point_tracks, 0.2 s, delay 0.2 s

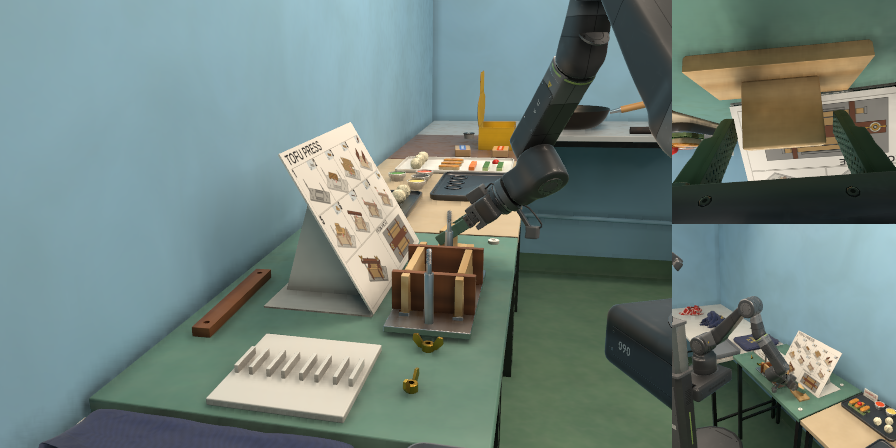R 230 17 1381, -70 51 49, -43 25 -87, 78. Base. Camera 438, -3 -96 -26
0: (496.8, 200.3, 1.322)
1: (454.9, 225.3, 1.424)
2: (441.2, 237.9, 1.339)
base: (0.000, 0.000, 0.000)

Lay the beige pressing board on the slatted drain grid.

0: (496.6, 200.3, 1.321)
1: (452.4, 227.3, 1.408)
2: (443.7, 235.5, 1.354)
